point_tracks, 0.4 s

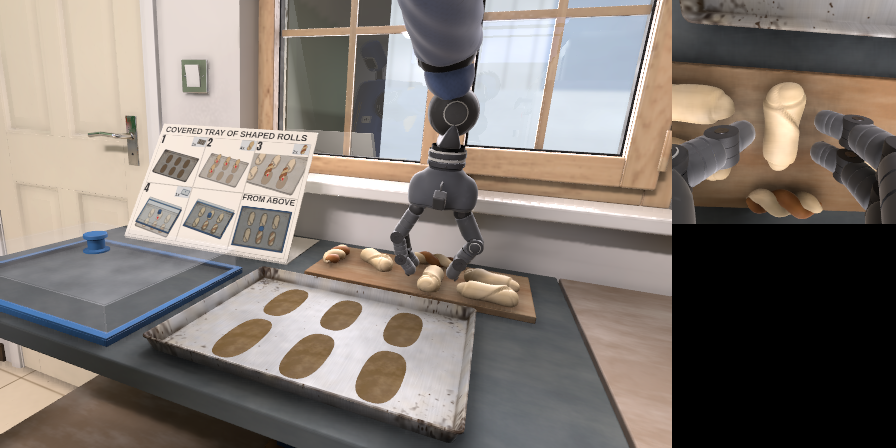R 171 72 700, -4 93 36, -93 -16 33, 50, tips 0 -37 177, 15 36 178, -15 35 178. Base. Camera 281, 5 -97 -24
0: (440.1, 199.3, 0.657)
1: (451.5, 267.5, 0.688)
2: (411.7, 259.8, 0.711)
3: (0.000, -0.037, 0.177)
4: (0.015, 0.036, 0.178)
5: (-0.015, 0.035, 0.178)
base: (0.000, 0.000, 0.000)

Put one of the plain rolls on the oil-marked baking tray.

0: (439.9, 204.4, 0.661)
1: (450.5, 272.8, 0.689)
2: (410.9, 264.6, 0.713)
4: (0.015, 0.035, 0.178)
